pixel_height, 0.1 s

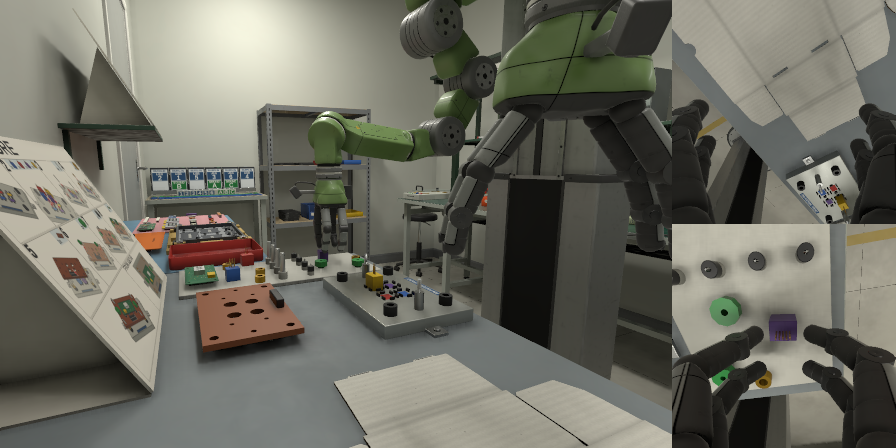R -16 181 837, 0 100 0, -26 0 96, 34, tips 19 -25 147, 18 25 147, -18 25 146, -18 -25 147. L 164 55 272, 0 100 0, -98 0 19, 126, tips 18 74 147, 18 -74 147, -18 -74 147, -18 74 147. Base. Camera 228, 0 16 99, 100 1 0

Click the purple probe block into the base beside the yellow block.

R330248034500500500501t500499500i500500500m500500500r500500499 L553235174
